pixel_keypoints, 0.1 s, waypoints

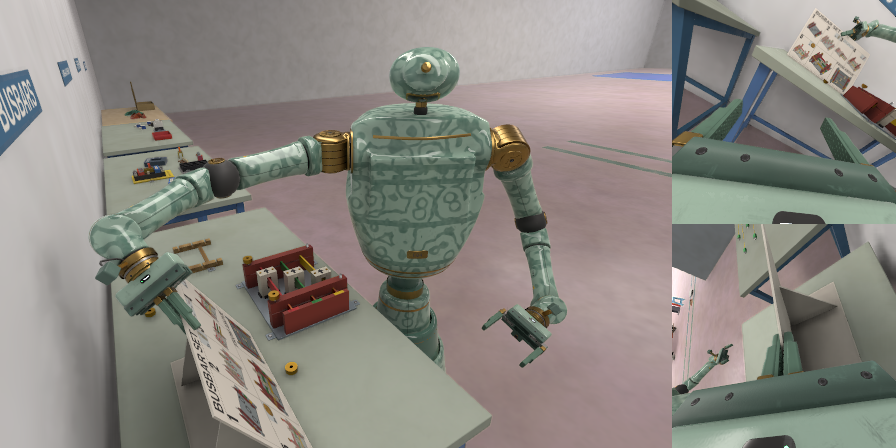R -250 175 635, 67 73 -9, -74 66 -17, 3. L 440 311 964, -81 33 -48, -57 -61 55, 110. Base. Camera 1532, -2 -90 -43

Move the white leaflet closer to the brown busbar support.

R311572499369631505339670494 L693644493653656484682697506 B500500500
